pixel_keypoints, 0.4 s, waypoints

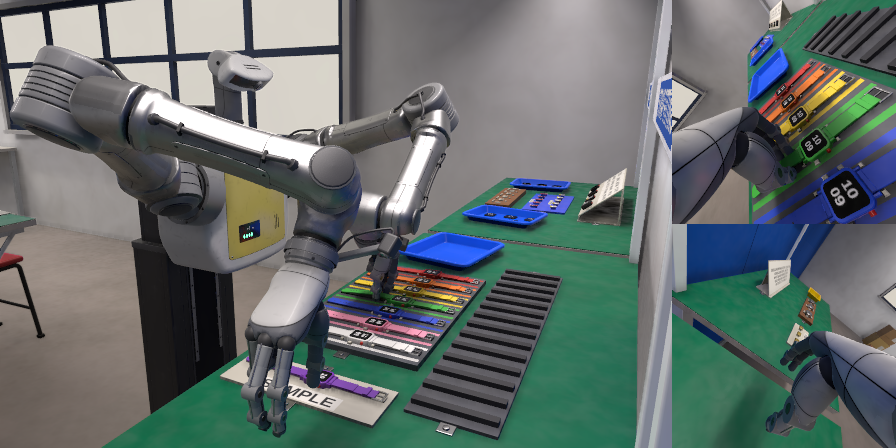R -46 196 597, 1 97 25, -48 22 -85, 77, tips 11 4 134, 26 98 136, 7 98 136, -11 43 71. L 96 148 1152, -11 94 32, -47 23 -85, 16, tips 16 -34 134, 26 -66 135, 7 -67 135, -11 -47 60. Base. Camera 444, -1 -97 -24

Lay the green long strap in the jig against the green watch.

R456609500482725503433792497t501501500i500500500m500500500r500501500 L550522500538602498547593503t500502499i500499500m500498500r500501500 B500500500
